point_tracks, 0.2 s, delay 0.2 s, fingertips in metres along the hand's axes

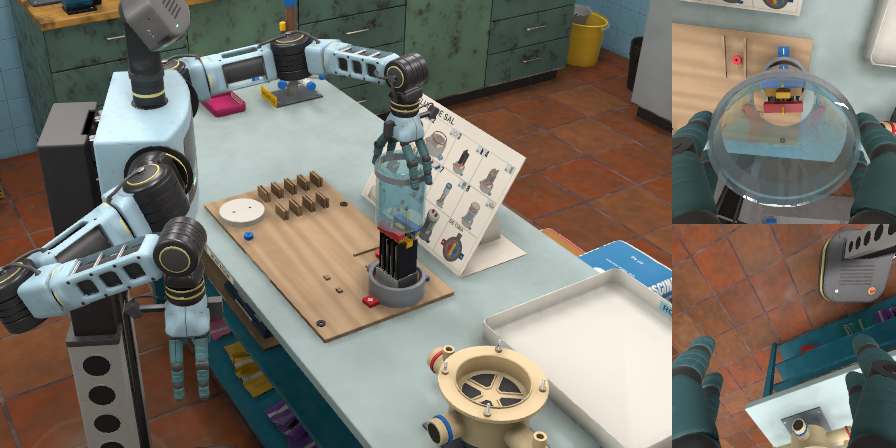R -224 218 1395, 0 84 54, -10 -53 84, 112, tips 19 -66 131, 19 66 131, -19 66 131, -19 -66 131. L 140 -117 1894, 0 84 54, 58 44 -68, 112, tips 18 66 130, 19 -66 131, -19 -66 131, -19 66 131. Base. Camera 1248, 0 -85 -53
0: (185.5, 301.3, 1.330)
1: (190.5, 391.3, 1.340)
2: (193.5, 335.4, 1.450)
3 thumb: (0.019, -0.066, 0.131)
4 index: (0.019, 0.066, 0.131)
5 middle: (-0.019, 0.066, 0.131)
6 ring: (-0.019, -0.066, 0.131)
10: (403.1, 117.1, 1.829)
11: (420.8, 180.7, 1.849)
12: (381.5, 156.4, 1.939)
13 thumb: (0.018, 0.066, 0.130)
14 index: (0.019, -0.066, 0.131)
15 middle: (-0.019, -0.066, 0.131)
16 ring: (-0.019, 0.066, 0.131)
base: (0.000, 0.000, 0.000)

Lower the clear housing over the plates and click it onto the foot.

0: (185.5, 301.2, 1.331)
1: (190.5, 391.2, 1.340)
2: (193.5, 335.3, 1.450)
10: (402.0, 132.6, 1.849)
11: (417.8, 194.4, 1.872)
12: (382.2, 171.7, 1.954)
13 thumb: (0.018, 0.062, 0.132)
14 index: (0.019, -0.060, 0.133)
15 middle: (-0.019, -0.060, 0.133)
16 ring: (-0.019, 0.059, 0.133)
